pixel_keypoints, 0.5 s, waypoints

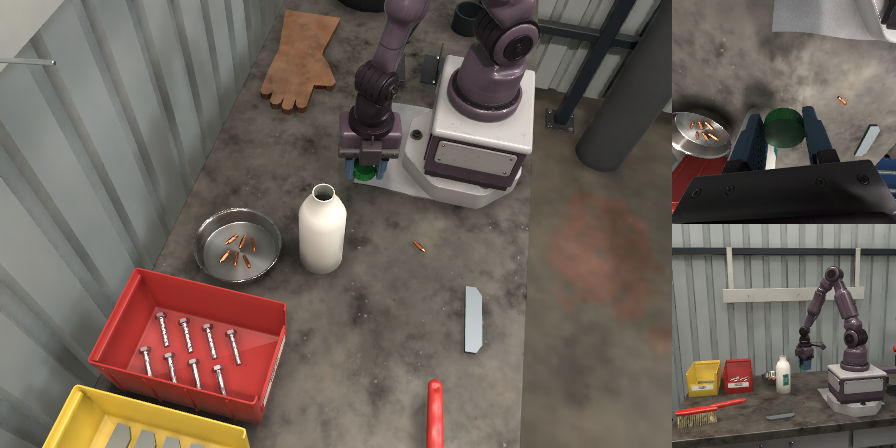R 48 -97 906, -5 56 83, 100 1 6, 40. Camera 839, 5 -56 -83

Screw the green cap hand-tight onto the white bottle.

R516284336497392344521366367
